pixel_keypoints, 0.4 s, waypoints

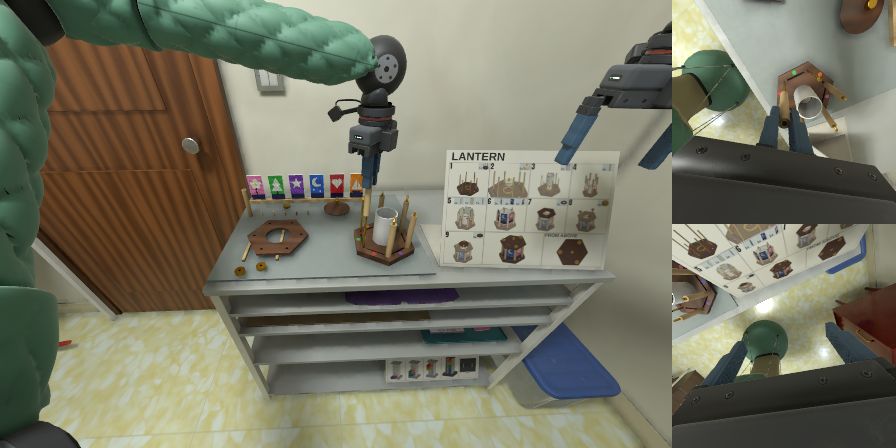R 431 -104 355, 0 81 58, 99 9 -14, 110. L 76 -97 504, 0 81 58, 61 -46 64, 14. Base. Camera 446, 0 -81 -59

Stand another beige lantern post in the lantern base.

R834263499 L535389566533460552527467562 B500500500
